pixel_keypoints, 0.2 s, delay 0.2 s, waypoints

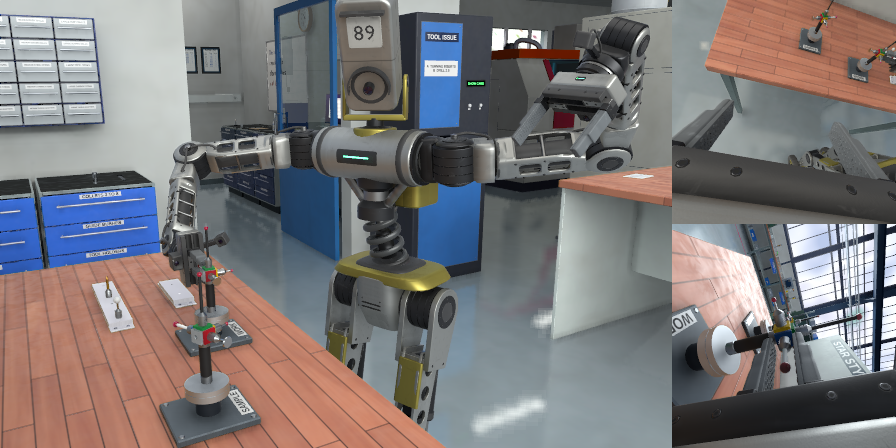R -262 91 1147, 48 19 -85, -5 -97 -24, 21. L 331 -129 900, -61 79 -9, -46 -26 85, 110. Base. Camera 486, -1 -97 -23

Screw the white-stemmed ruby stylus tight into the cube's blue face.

R353545499362578492376555507 L753288499 B500500500
